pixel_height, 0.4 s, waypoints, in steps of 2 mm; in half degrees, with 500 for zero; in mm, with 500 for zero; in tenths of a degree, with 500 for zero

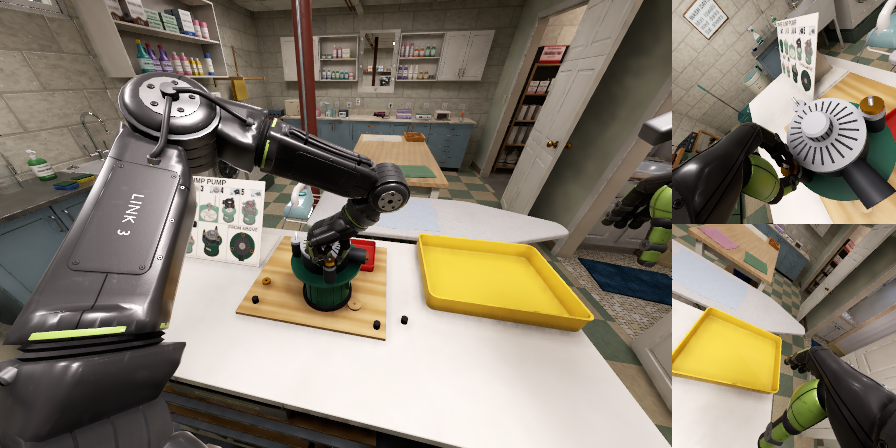R 469 215 289, 0 100 -1, 50 1 87, 96, tips 15 -12 123, 21 106 124, 4 106 125, -13 107 122, -28 104 102. L -17 346 381, -1 100 0, 97 1 -26, 18, tips 18 -29 124, 23 -63 125, 6 -62 125, -10 -40 64, -21 -39 58. Base. Camera 1424, 0 55 84, 100 0 0

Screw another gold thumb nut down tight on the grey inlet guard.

R627236604500500500500 L328259538499602499483t498479493i498512496m499507497r500500497l501500497 B500500500
